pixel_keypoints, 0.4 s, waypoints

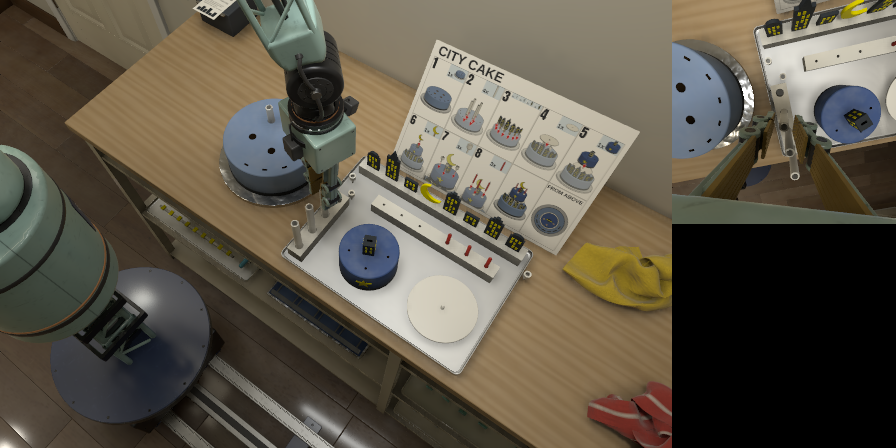R -26 -66 1075, 2 48 88, 56 72 -41, 33. Base. Camera 1044, -3 -47 -88

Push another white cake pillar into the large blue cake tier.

R483398500482443496490458504 B500501500
